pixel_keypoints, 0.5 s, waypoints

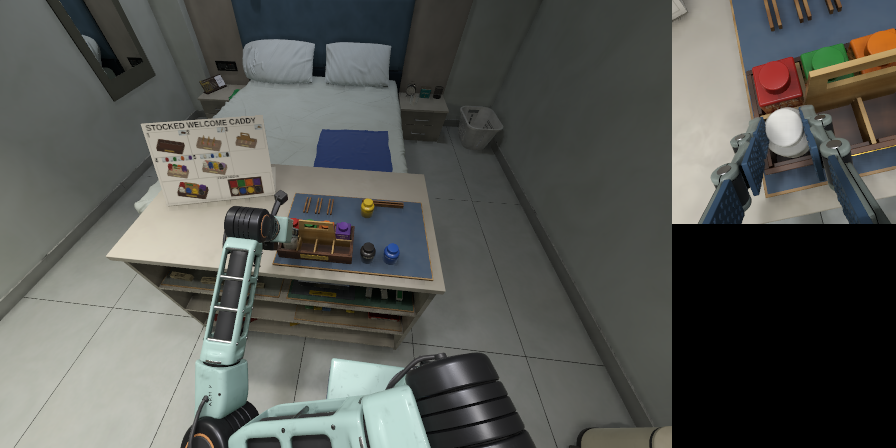R -148 26 748, 7 9 99, 99 9 -7, 32. Base. Camera 1480, 0 -64 -76

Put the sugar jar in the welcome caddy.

R439509504447512502454512505 B500500500
